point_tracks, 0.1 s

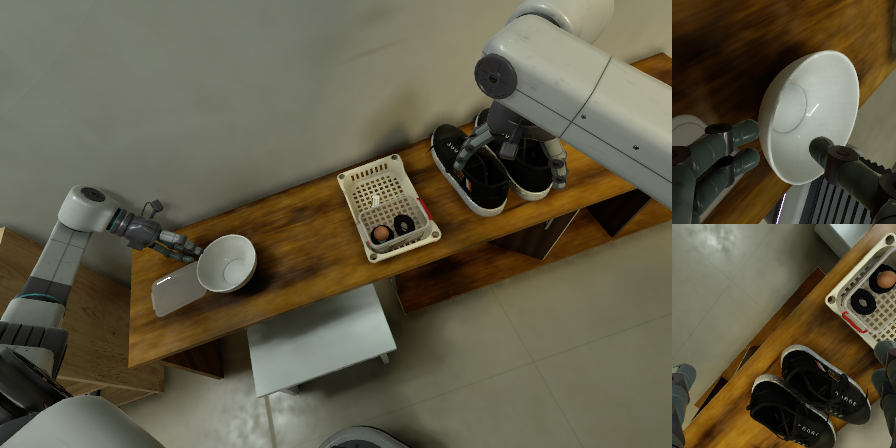R 274 -88 563, 20 50 84, -86 -32 39, 126, tips 0 -75 146, 12 74 147, -12 74 147. L -346 68 855, 76 44 48, 61 -25 -75, 36, tips 0 27 145, 12 -26 147, -12 -26 147. Camera 783, -20 -50 -84
0: (526.9, 109.4, 0.462)
1: (558.3, 180.2, 0.535)
2: (461.3, 156.2, 0.592)
3: (0.000, -0.075, 0.146)
4: (0.012, 0.074, 0.147)
5: (-0.012, 0.074, 0.147)
10: (140.7, 230.0, 0.798)
11: (195.2, 249.1, 0.834)
12: (188.1, 253.5, 0.876)
13: (0.000, 0.027, 0.145)
14: (0.012, -0.026, 0.147)
15: (-0.012, -0.026, 0.147)

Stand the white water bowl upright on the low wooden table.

0: (527.2, 109.3, 0.462)
1: (558.4, 180.1, 0.534)
2: (461.4, 156.0, 0.592)
10: (126.5, 223.9, 0.758)
11: (186.4, 242.9, 0.782)
12: (175.9, 250.4, 0.847)
13: (0.000, 0.044, 0.145)
14: (0.012, -0.044, 0.147)
15: (-0.012, -0.044, 0.147)
